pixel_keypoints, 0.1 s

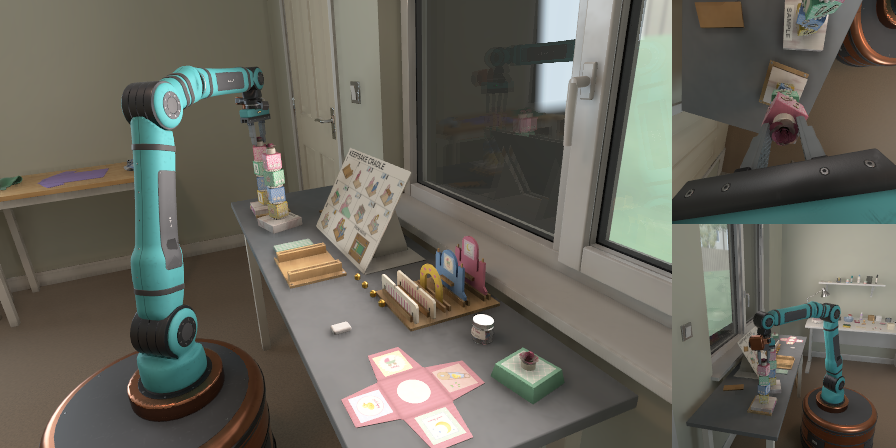R -296 -321 1677, 8 93 35, -61 32 -72, 35. Base. Camera 553, -7 -93 -35

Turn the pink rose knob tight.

R418326500428373493417375507 B500500500
